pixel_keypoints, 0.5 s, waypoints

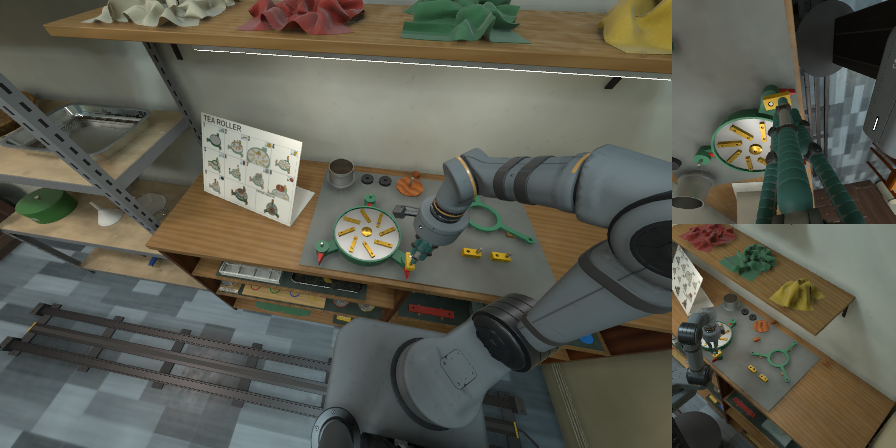R 228 90 630, -1 59 81, 37 75 -54, 17. Base. Camera 675, 0 -59 -81

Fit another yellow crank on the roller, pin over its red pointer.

R665489558633520545648531553 B500500500
